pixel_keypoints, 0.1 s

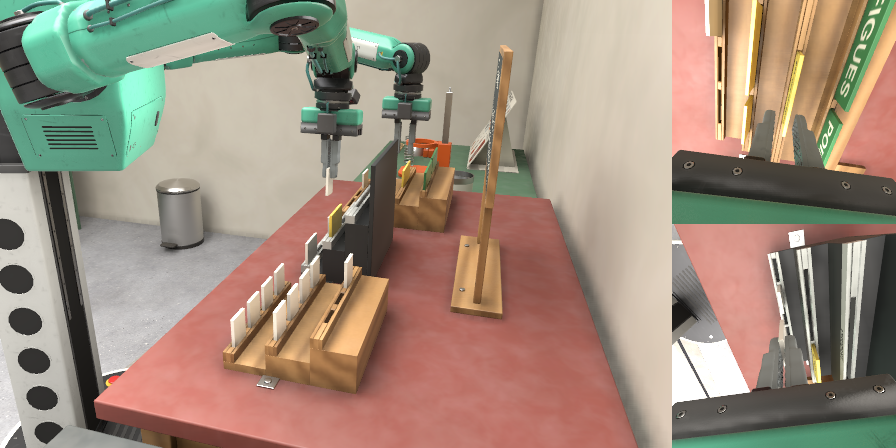R -12 -103 1017, -4 96 26, 96 11 -25, 4. L 165 -183 1260, -2 94 35, 97 11 -24, 20. Base. Camera 1223, 2 -94 -35

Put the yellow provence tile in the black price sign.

R501325533494415532503416533 L573321512578396512561394512 B500500500
